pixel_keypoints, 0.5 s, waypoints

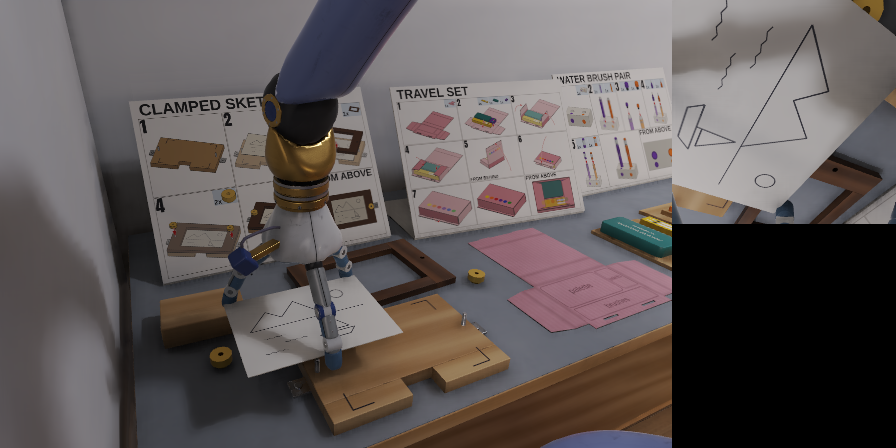R -42 107 546, -3 89 46, -40 -43 81, 142, tips 0 -97 137, 80 48 139, -81 48 139. Base. Camera 396, 1 -90 -43

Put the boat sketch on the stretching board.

R509535474538733472481608478t500503502i500498501m501498501 B500500500
